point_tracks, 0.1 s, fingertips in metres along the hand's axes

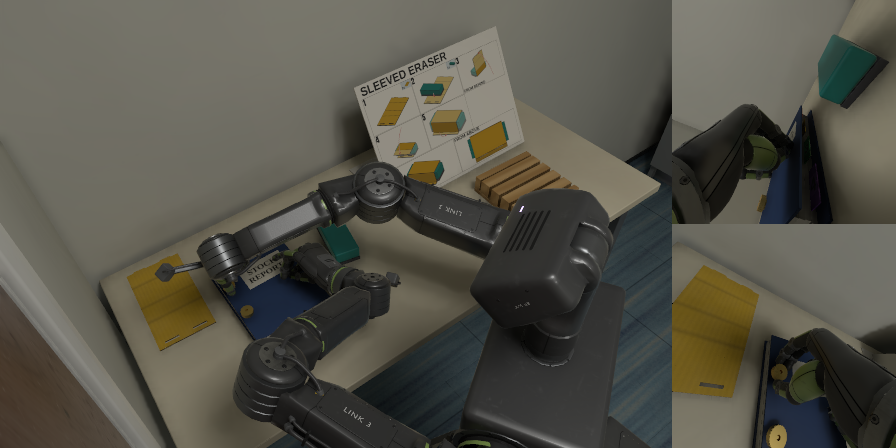R -219 123 1162, 7 70 71, -25 -68 69, 20, tips 13 29 124, 24 65 124, 6 63 124, -10 40 60, -21 40 54. L -86 103 1174, -64 38 67, 34 92 -20, 0, tips 12 -46 122, 21 -51 126, 4 -52 127, -12 -47 122, -28 -85 109. Base. Camera 1748, -7 -69 -72
0: (214.8, 243.7, 1.077)
1: (229.2, 290.3, 1.149)
2: (226.8, 275.8, 1.176)
3 thumb: (0.013, 0.029, 0.124)
4 index: (0.024, 0.065, 0.124)
5 middle: (0.006, 0.063, 0.124)
6 ring: (-0.010, 0.040, 0.060)
7 little: (-0.021, 0.040, 0.054)
10: (330.2, 252.7, 1.093)
11: (295.2, 277.4, 1.172)
12: (292.1, 268.3, 1.176)
13 thumb: (0.012, -0.046, 0.122)
14 index: (0.021, -0.051, 0.126)
15 middle: (0.004, -0.052, 0.127)
16 ring: (-0.012, -0.047, 0.122)
17 little: (-0.028, -0.085, 0.109)
base: (0.000, 0.000, 0.000)

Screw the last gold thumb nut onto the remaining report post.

0: (213.9, 243.3, 1.078)
1: (232.8, 289.3, 1.150)
2: (222.0, 275.8, 1.177)
3 thumb: (0.013, 0.026, 0.124)
4 index: (0.024, 0.069, 0.124)
5 middle: (0.006, 0.067, 0.124)
10: (330.0, 255.8, 1.099)
11: (295.8, 281.1, 1.177)
12: (292.5, 272.0, 1.182)
13 thumb: (0.015, -0.047, 0.122)
14 index: (0.020, -0.043, 0.123)
15 middle: (0.005, -0.047, 0.124)
